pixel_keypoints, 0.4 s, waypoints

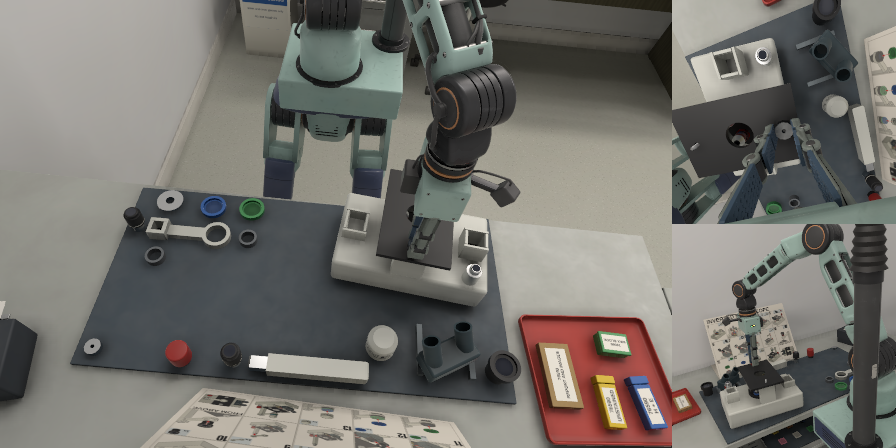R 132 25 695, -5 56 83, -15 81 -56, 24. Base. Camera 767, 5 -56 -83

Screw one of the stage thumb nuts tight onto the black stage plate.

R598453500590515491571529509
